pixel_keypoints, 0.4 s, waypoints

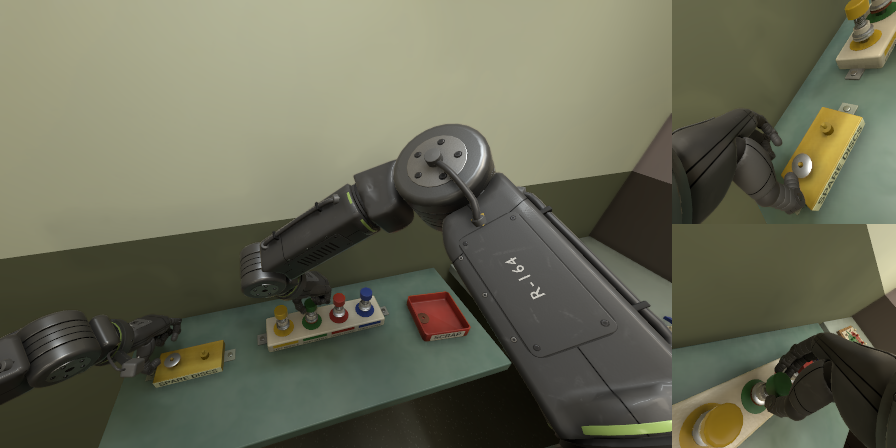R -55 175 579, 0 83 56, 72 -39 58, 27, tips 13 19 104, 20 58 105, 6 59 105, -9 34 56, -18 33 50. L -330 250 519, 0 83 56, -14 56 -82, 23, tips 13 -14 90, 14 -64 92, 5 -37 62, -8 -34 55, -18 -33 50. Base. Camera 1317, 0 -83 -56

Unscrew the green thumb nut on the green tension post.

R471556497466623505482611490t500499500i500494500m499498500r500499500l499500500 L306631500323707495340672504t500501500i500500500m500500499r500500500l500500500 B500500500
